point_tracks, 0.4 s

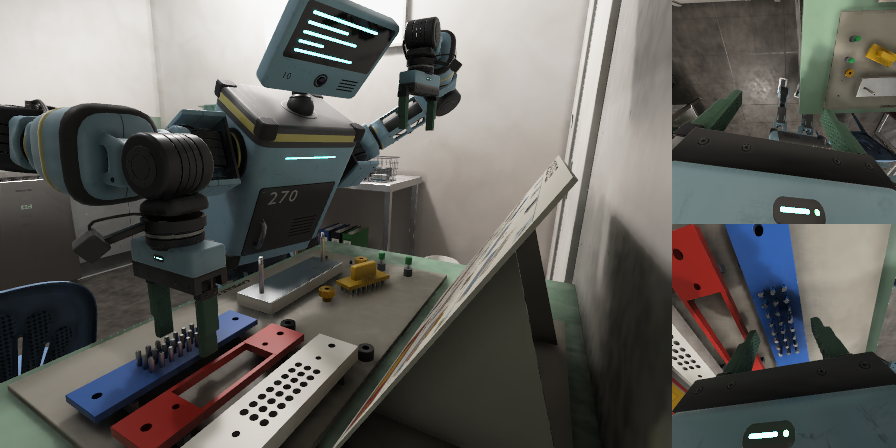R -187 137 446, -1 97 23, -86 -13 49, 72. L 204 -249 906, -2 97 23, -71 15 -69, 110. Base. Camera 282, 2 -97 -23
0: (175.5, 240.4, 0.418)
1: (209.9, 344.3, 0.423)
2: (160.8, 323.8, 0.468)
10: (419.3, 73.1, 0.878)
11: (400.9, 122.9, 0.861)
12: (429.7, 125.0, 0.950)
base: (0.000, 0.000, 0.000)

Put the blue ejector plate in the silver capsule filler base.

0: (176.4, 248.4, 0.421)
1: (210.7, 351.6, 0.426)
2: (161.9, 330.5, 0.471)
10: (419.2, 72.9, 0.878)
11: (400.8, 122.7, 0.861)
12: (429.7, 124.8, 0.950)
